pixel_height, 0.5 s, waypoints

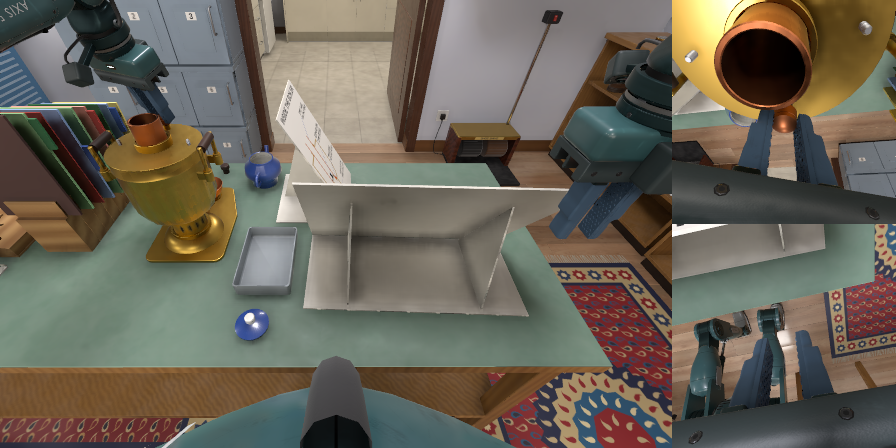R 259 230 231, 0 100 0, 100 0 1, 22. L -328 254 551, 9 97 24, -92 -1 38, 19. Base. Head 0 45. Camera 521, 0 70 71, 100 0 0

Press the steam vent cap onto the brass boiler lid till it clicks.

R576224291 L162117258500500500481 B500500500 E501500
